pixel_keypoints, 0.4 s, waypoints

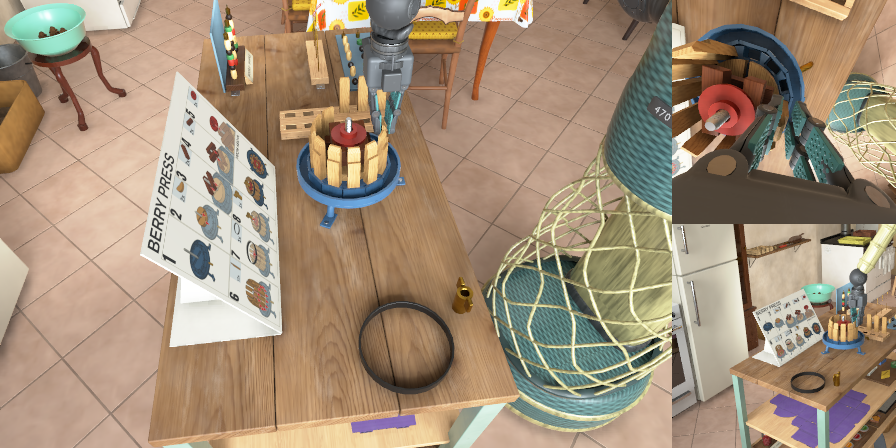R 93 -207 894, 1 64 76, 99 -9 6, 15. Base. Camera 726, -1 -64 -77

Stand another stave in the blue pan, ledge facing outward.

R544222489532312488548307492 B500500500
